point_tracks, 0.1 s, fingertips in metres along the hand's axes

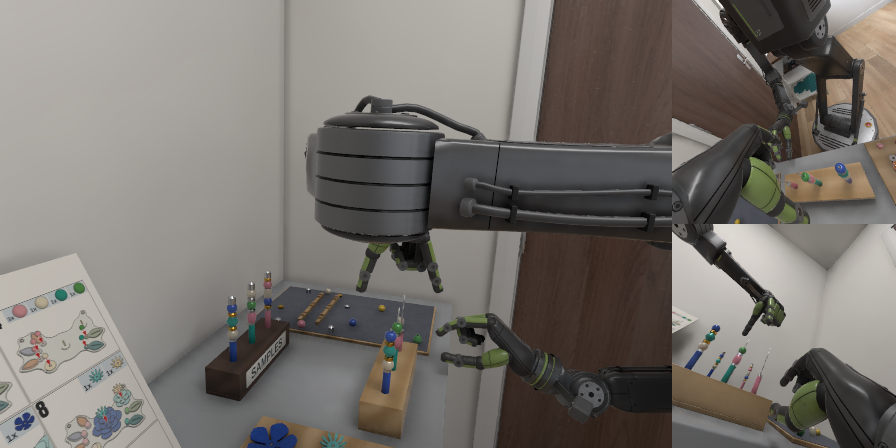R 189 205 707, -95 18 25, -18 -98 2, 15, tips 15 26 125, 15 68 125, 7 43 74, -10 40 66, -22 39 60. L 96 92 623, -3 98 20, -100 -2 -5, 71, tips 15 12 123, 15 -106 124, 6 -43 74, -10 -41 66, -22 -39 59. Base. Camera 404, 3 -98 -21
0: (520.1, 334.9, 0.677)
1: (447.5, 353.1, 0.707)
2: (443.6, 333.0, 0.707)
3 thumb: (0.015, 0.026, 0.125)
4 index: (0.015, 0.068, 0.125)
5 middle: (0.007, 0.043, 0.074)
6 ring: (-0.010, 0.040, 0.066)
7 little: (-0.022, 0.039, 0.060)
10: (404.1, 205.6, 0.598)
11: (368.9, 283.8, 0.621)
12: (428.9, 284.5, 0.625)
13 thumb: (0.015, 0.012, 0.123)
14 index: (0.015, -0.106, 0.124)
15 middle: (0.006, -0.043, 0.074)
16 ring: (-0.010, -0.041, 0.066)
17 little: (-0.022, -0.039, 0.059)
base: (0.000, 0.000, 0.000)

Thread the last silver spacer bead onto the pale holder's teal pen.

0: (520.0, 334.9, 0.677)
1: (447.5, 353.1, 0.707)
2: (443.6, 333.0, 0.708)
4 index: (0.015, 0.068, 0.126)
7 little: (-0.021, 0.039, 0.060)
10: (401.4, 204.6, 0.608)
11: (369.9, 282.2, 0.628)
12: (423.0, 281.9, 0.636)
13 thumb: (0.015, 0.000, 0.125)
14 index: (0.015, -0.100, 0.126)
15 middle: (0.006, -0.043, 0.073)
16 ring: (-0.010, -0.041, 0.065)
17 little: (-0.021, -0.039, 0.059)
